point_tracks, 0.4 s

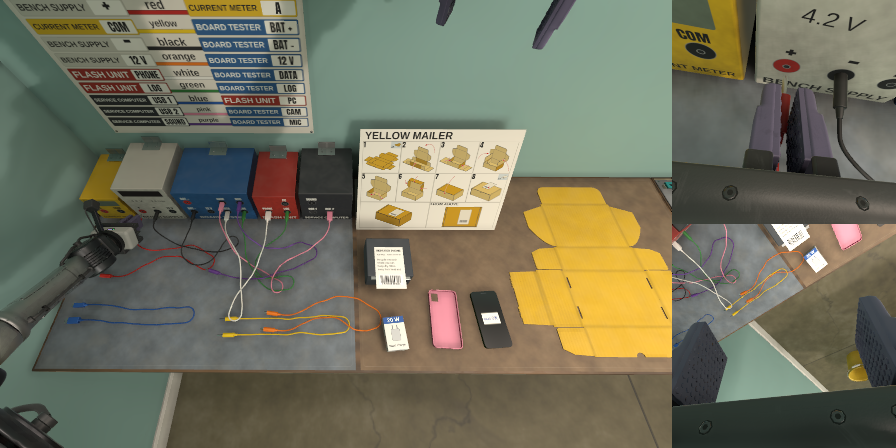R 172 -224 329, 0 48 88, 90 38 -21, 94. L -579 -5 870, 0 -49 87, 100 0 0, 9. Base. Camera 823, 0 -48 -88
0: (568.6, -159.9, 0.224)
1: (442.5, 4.0, 0.341)
2: (549.1, 28.8, 0.317)
10: (105.6, 244.2, 0.765)
11: (138.2, 221.3, 0.870)
12: (128.0, 221.3, 0.870)
base: (0.000, 0.000, 0.000)

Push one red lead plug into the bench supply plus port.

0: (568.4, -159.0, 0.224)
1: (442.4, 4.5, 0.341)
2: (548.9, 29.3, 0.317)
10: (106.4, 242.9, 0.767)
11: (137.1, 220.2, 0.872)
12: (130.2, 220.2, 0.872)
